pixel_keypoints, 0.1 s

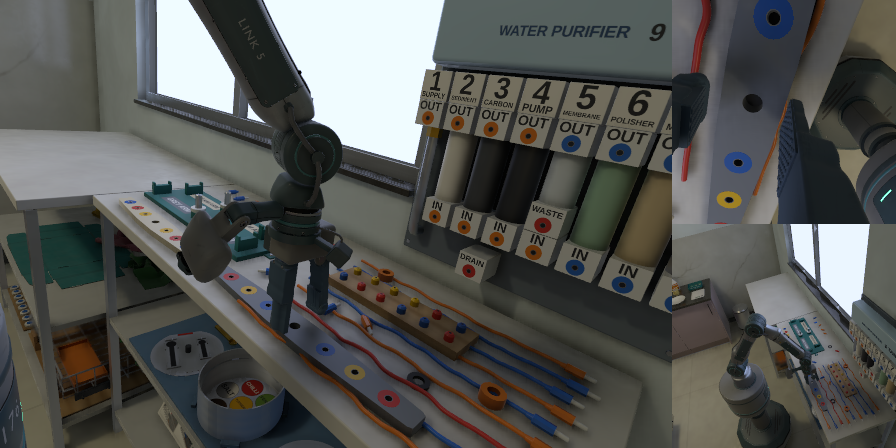R -77 140 554, -16 93 32, -69 13 -71, 57. Base. Camera 1197, 15 -93 -33

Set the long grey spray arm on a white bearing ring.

R454546511464644510422670511
